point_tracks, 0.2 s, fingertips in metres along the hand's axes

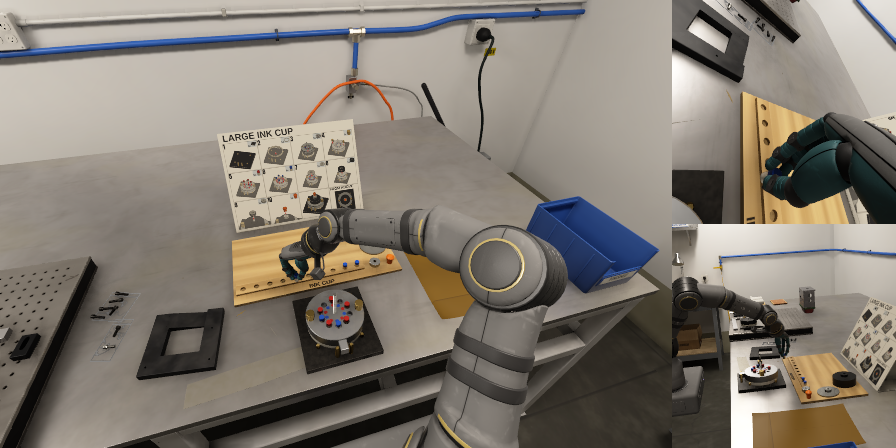R -95 120 743, 1 74 68, -91 -27 31, 4, tips 13 29 104, 20 45 105, 5 47 105. Base. Camera 661, 0 -76 -65
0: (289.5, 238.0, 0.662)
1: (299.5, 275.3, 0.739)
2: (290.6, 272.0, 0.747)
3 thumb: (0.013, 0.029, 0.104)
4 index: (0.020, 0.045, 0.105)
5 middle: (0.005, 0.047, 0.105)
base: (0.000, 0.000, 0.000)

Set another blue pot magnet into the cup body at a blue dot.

0: (304.2, 249.3, 0.632)
1: (312.7, 287.3, 0.709)
2: (307.0, 282.3, 0.719)
3 thumb: (0.014, 0.035, 0.102)
4 index: (0.020, 0.042, 0.104)
5 middle: (0.005, 0.043, 0.103)
